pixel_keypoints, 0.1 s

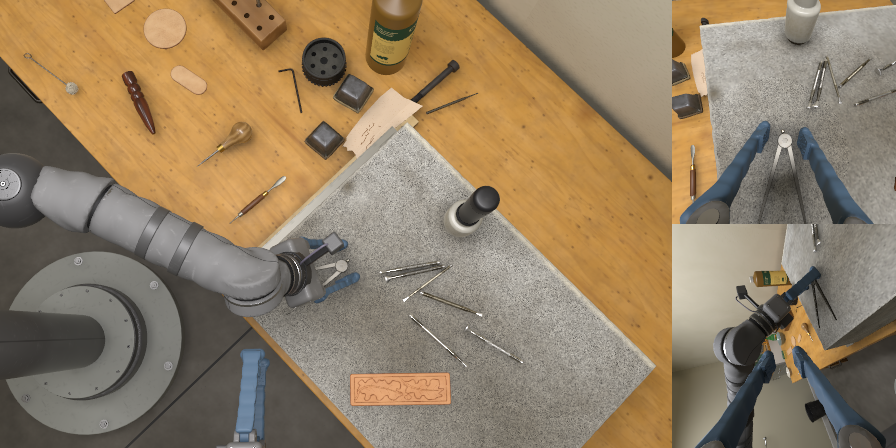R -118 204 918, -1 -87 49, 6 49 87, 28. L 12 67 1088, 52 -5 85, 34 93 -15, 44. Camera 1244, 1 -17 -99

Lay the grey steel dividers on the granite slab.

R415836501417700500423715500 L467571504512587503499532504
